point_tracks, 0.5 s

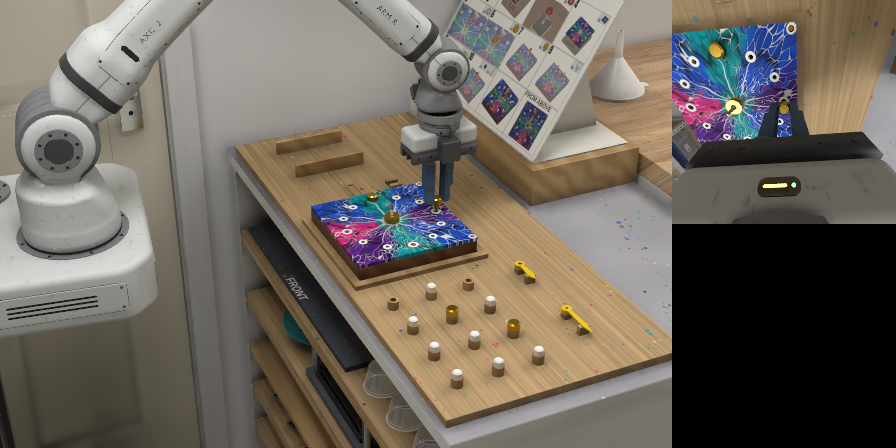R 162 -48 1798, 1 86 51, 92 -21 33, 16. Base. Camera 952, -2 -86 -51
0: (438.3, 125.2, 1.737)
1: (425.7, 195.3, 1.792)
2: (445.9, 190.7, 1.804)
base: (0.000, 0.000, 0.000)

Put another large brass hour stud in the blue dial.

0: (438.4, 129.1, 1.740)
1: (430.3, 197.9, 1.798)
2: (441.6, 195.3, 1.805)
